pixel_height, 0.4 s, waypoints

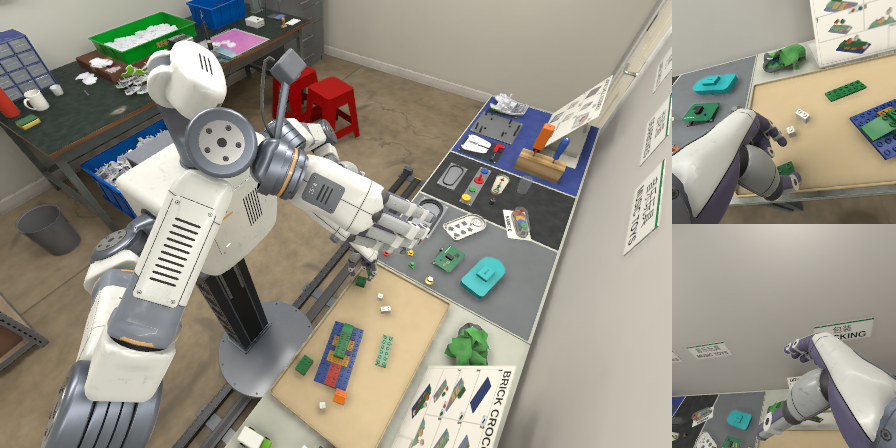R 72 328 321, 61 62 50, 66 -4 -75, 96, tips 15 -12 123, 21 106 124, 4 106 125, -13 107 122, -28 104 102. L 80 973 595, -13 93 -34, -94 -1 33, 25, tips 15 -19 124, 15 -75 125, 6 -43 74, -10 -40 66, -22 -39 60. Base. Camera 1052, 0 77 64, 100 0 0

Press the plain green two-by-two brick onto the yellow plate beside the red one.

R389197724 L361272067501500500501t500500500i500500500m500500499r500500499l501500500 B500500500
